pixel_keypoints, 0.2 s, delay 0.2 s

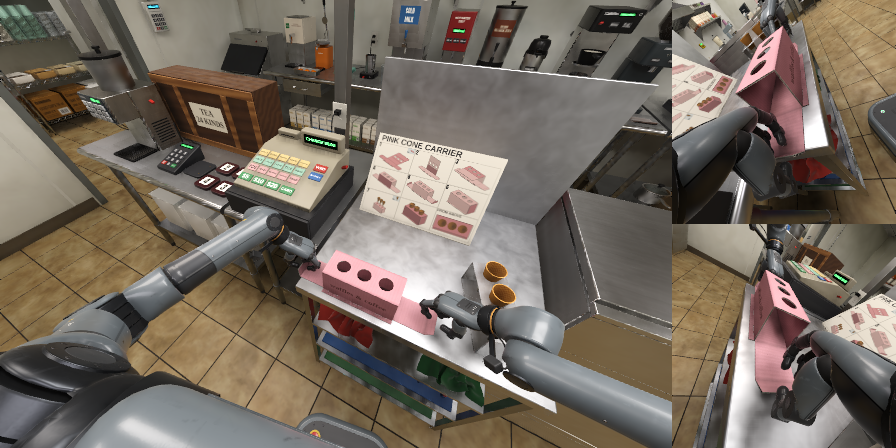R 258 254 611, -14 65 75, -57 -67 47, 13, tips 17 26 107, 26 67 109, 6 44 74, -13 40 67. L -103 140 758, 0 70 72, -100 -4 3, 13, tips 18 -26 107, 26 -66 108, 6 -44 74, -13 -40 66. Base. Camera 1529, 0 -70 -72

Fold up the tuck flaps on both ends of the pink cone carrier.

R621623522602659516591639522t500500501i500500500m500500500r500500500 L465529497465564497472564497t500496500i500508500m500500500r500500501
